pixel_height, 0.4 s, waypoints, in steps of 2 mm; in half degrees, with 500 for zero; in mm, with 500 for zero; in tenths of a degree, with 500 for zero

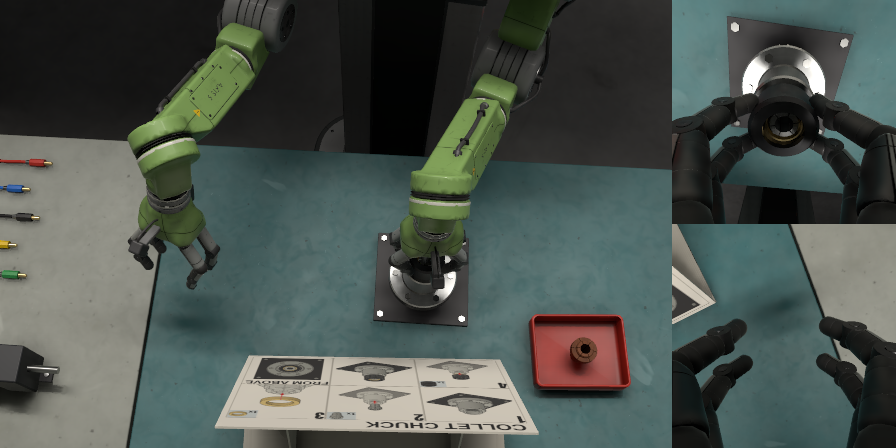R -286 1151 396, -12 94 -32, -91 2 42, 60, tips 19 -38 146, 18 38 147, -18 38 146, -18 -38 147. L 107 1203 420, 0 100 0, -100 0 -3, 40, tips 19 28 145, 18 -29 146, -18 -27 146, -18 27 146. Base. Camera 2175, -3 93 37, 100 3 0

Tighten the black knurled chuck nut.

R175263512500499500501t500500500i500501500m500501500r500500500 L425257486500500500505t500503500i500497500m500497501r500503501 B501500500
